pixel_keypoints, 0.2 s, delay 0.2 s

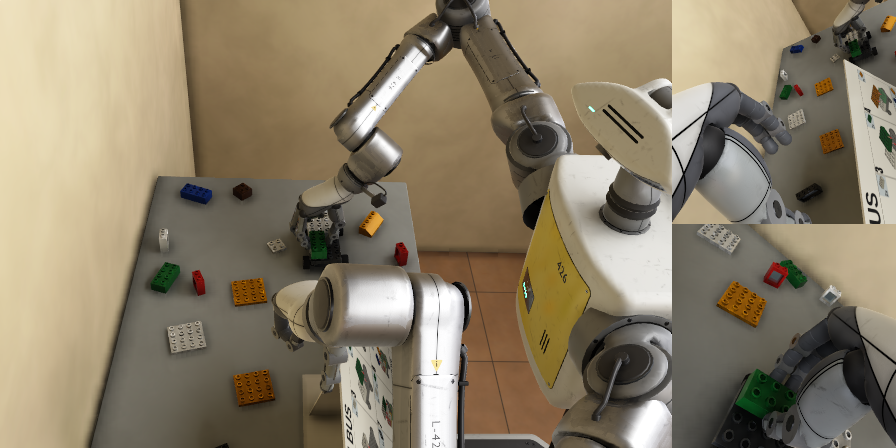R -38 33 1495, -6 75 66, -99 1 -10, 25, tips 15 28 134, 26 70 135, 7 70 135, -11 47 60. L -27 159 885, -5 75 66, 48 60 -64, 67, tips 12 -9 134, 25 -92 136, 7 -92 135, -11 -43 71. Base. Camera 1076, 6 -75 -66

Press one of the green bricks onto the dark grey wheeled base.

R483456501487523501472524502t501535486i497481493m499483493r500500500 L481591500493731502462659498t500500500i500500500m500500500r500500500 B500500500
